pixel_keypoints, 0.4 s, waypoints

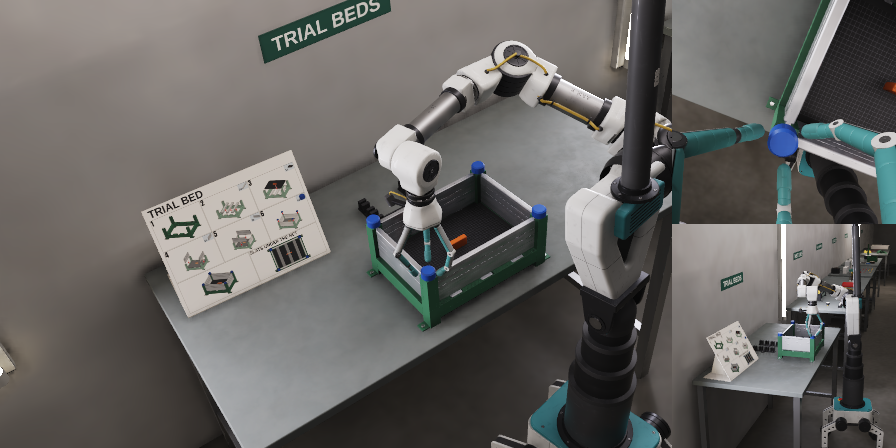R 207 98 1641, 15 75 65, 91 -36 21, 45, tips 0 -30 198, 24 14 198, -25 15 198. Base. Camera 1368, -14 -74 -66

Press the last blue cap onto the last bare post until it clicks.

R600452485568525476616507494t500469501i527516501m473515501
